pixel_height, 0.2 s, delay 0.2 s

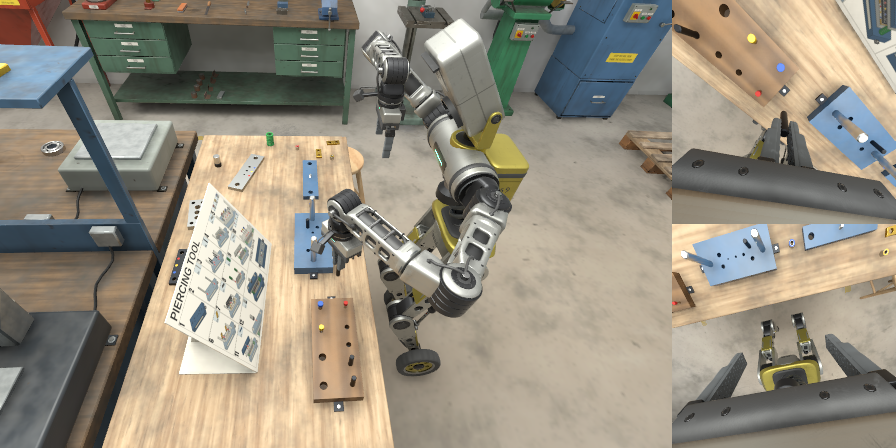R 169 587 892, 0 100 0, -7 0 100, 110. L 49 758 575, 0 100 -1, -56 1 83, 11. Base. Camera 921, 4 73 69, 100 -5 0

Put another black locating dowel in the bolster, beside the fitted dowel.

R382141333500500500500 L329233162501500500489
